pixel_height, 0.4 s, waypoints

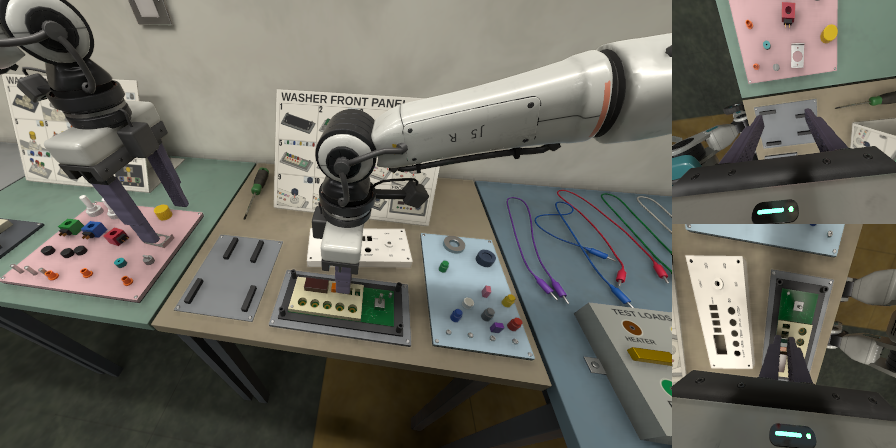R 14 397 256, 0 100 0, -14 0 -99, 13. L -289 303 323, 0 100 0, 14 0 99, 77. Base. Camera 451, 0 70 71, 100 0 0

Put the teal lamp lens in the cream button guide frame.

R343284045500500500497 L164216148500500500500 B500500500
